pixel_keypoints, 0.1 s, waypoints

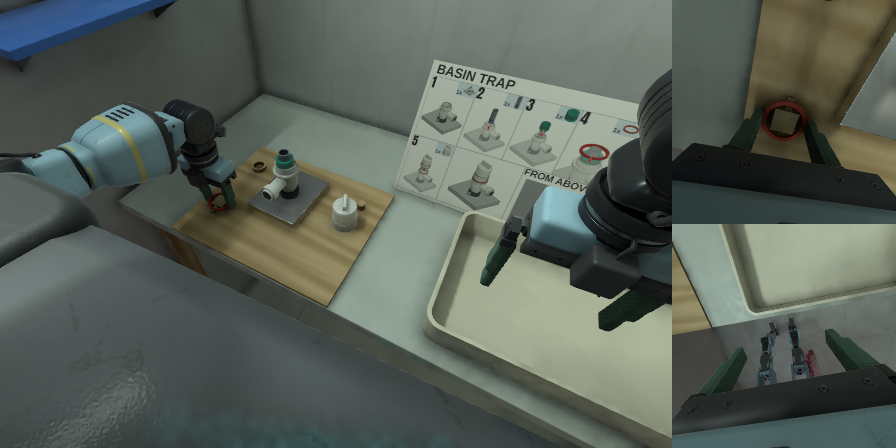R 228 76 355, 0 64 76, 90 33 -28, 110. L -276 -59 781, 1 64 77, 90 33 -28, 58. Base. Head 26 50. Camera 1426, 0 -64 -76

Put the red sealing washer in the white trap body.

L367394485394462488371449485 B500500500 E501499
